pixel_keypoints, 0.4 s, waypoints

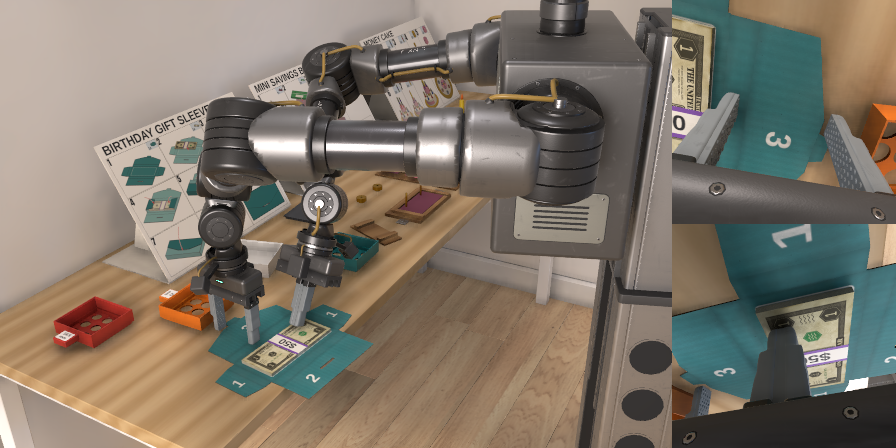R -67 166 1306, -23 97 9, 80 24 -55, 0. L -173 182 1291, 5 90 42, -80 -21 56, 70. Base. Camera 736, -4 -90 -43

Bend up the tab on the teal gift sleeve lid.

R477548502457644503465649503 L394570499383648500422672498 B500500500
